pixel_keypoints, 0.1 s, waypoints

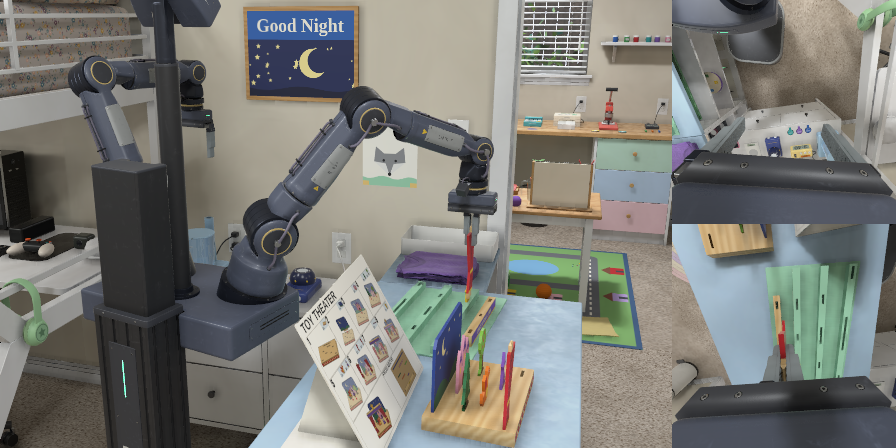R 330 39 1831, 1 96 27, -93 -9 36, 5. L -406 -208 2150, 0 96 27, -86 -14 50, 110. Base. Camera 789, 0 -96 -27

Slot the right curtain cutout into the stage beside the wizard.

R649459458651534458643533457 L356328500342388500376393500 B500500500
